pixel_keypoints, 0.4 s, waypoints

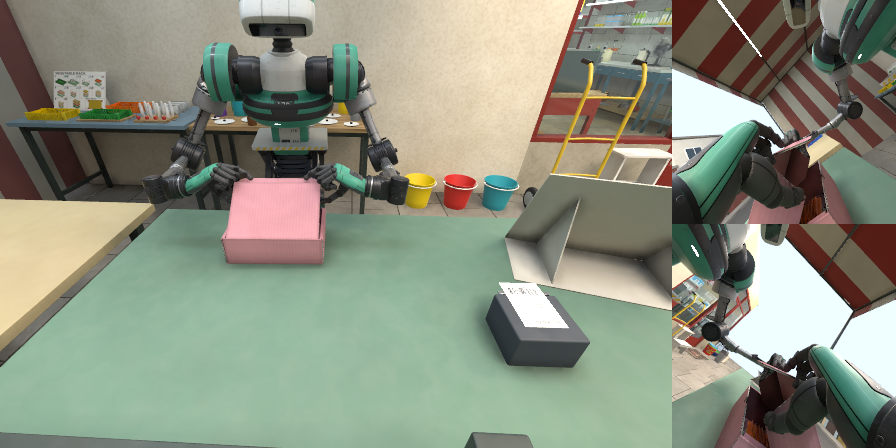R -261 -98 850, 85 42 31, 52 -78 -36, 44, tips 16 6 124, 15 87 126, 6 44 74, -9 41 66, -21 39 59. L -54 -97 847, -85 41 32, 51 77 37, 44, tips 16 -6 125, 15 -87 126, 6 -43 75, -10 -40 66, -22 -39 60. Base. Camera 1297, 1 -85 -53

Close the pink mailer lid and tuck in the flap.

R365420508402463508411438516t500501500i500501499m501500501r500500500l500500500 L516421508486463509474439517t500498500i500500500m500499500r500500500l500500499 B500500500
